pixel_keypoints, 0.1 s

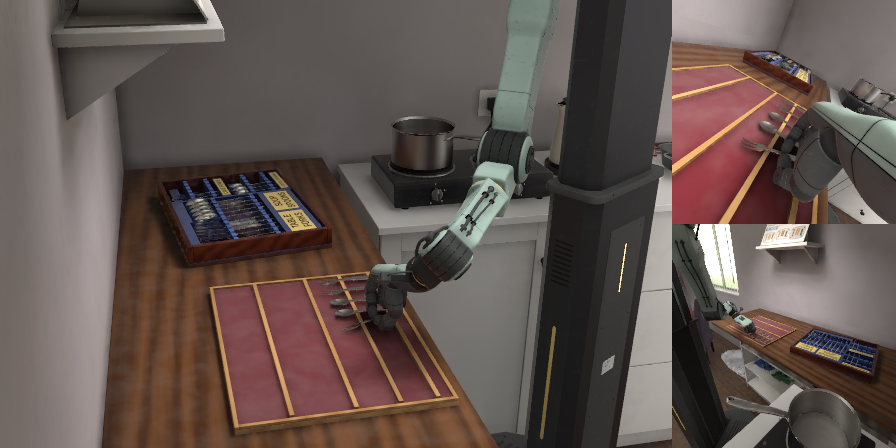R 77 188 1608, -24 86 45, -30 -50 81, 0, tips 22 45 128, 25 67 131, 8 53 78, -13 50 70. Base. Camera 813, 0 -92 -39

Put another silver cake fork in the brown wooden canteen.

R556560498541643498536633498t500502499i501497498m500500500r500501499 B500500500
